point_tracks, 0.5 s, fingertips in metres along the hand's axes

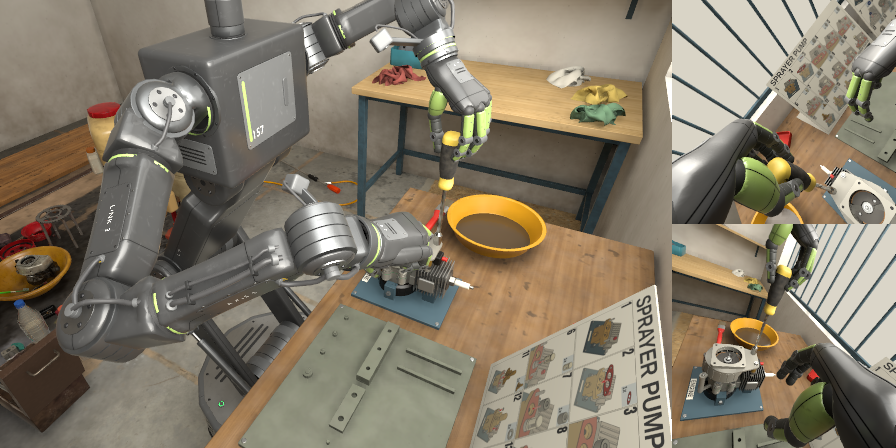R 87 54 648, 12 52 84, 84 -51 19, 47, tips 15 15 124, 24 78 126, 6 78 125, -10 40 66, -21 39 59. L 189 -124 707, 3 80 60, -63 -45 64, 20, tips 21 -28 124, 23 -64 126, 4 -63 126, -13 -57 122, -28 -58 109. Base. Camera 1476, -2 -80 -60
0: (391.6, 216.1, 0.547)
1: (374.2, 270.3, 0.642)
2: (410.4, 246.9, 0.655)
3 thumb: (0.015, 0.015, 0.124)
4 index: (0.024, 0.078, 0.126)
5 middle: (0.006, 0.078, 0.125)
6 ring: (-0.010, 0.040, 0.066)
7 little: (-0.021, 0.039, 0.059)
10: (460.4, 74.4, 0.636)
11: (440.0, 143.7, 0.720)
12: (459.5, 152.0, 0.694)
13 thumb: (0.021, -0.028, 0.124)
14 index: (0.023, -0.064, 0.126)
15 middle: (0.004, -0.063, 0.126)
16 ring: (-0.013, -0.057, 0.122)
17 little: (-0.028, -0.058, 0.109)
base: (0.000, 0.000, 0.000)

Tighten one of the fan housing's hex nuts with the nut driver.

0: (463.5, 221.1, 0.560)
1: (407.7, 232.9, 0.671)
2: (445.5, 217.9, 0.684)
6 ring: (-0.010, 0.040, 0.065)
10: (463.4, 74.5, 0.635)
11: (434.1, 140.7, 0.728)
12: (469.1, 155.0, 0.687)
13 thumb: (0.017, -0.014, 0.125)
14 index: (0.023, -0.077, 0.126)
15 middle: (0.005, -0.080, 0.125)
16 ring: (-0.013, -0.077, 0.122)
17 little: (-0.028, -0.076, 0.110)
